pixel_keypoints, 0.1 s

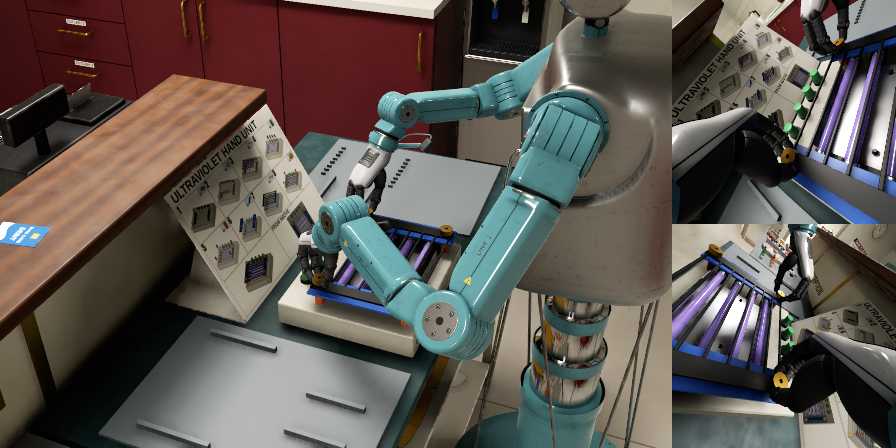R 67 -29 1746, 3 82 57, -75 39 -53, 17, tips 13 31 123, 24 63 124, 6 63 124. L -31 102 1554, 2 84 55, 58 44 -69, 18, tips 15 -32 124, 23 -65 125, 6 -64 124. Base. Camera 1070, -2 -83 -56

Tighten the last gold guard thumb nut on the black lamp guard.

R530406500535477495525479504t504516495i499493498m500494498 L481500500484584502482573498t502478492i499511497m500509497 B500500500
